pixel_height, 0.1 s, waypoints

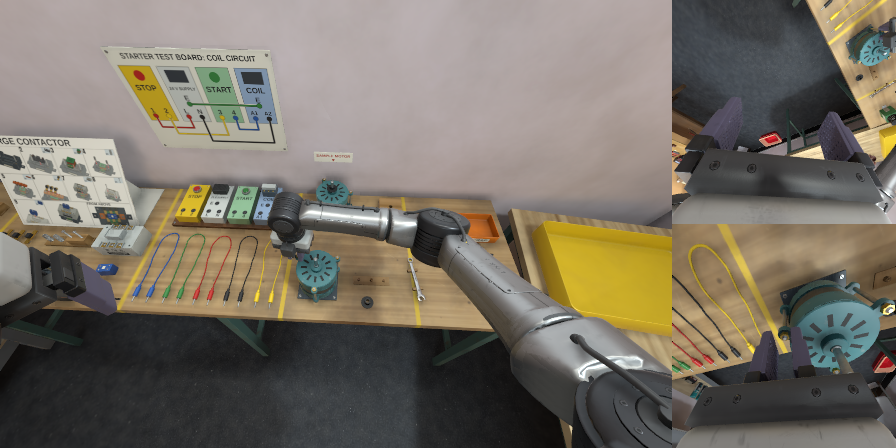R -108 634 362, 0 100 0, 98 0 -20, 19. L -288 269 71, 0 100 0, 80 0 60, 94. Base. Camera 762, 0 81 59, 100 0 0

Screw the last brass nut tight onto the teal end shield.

R294251157500472500500 L042325493 B500500500
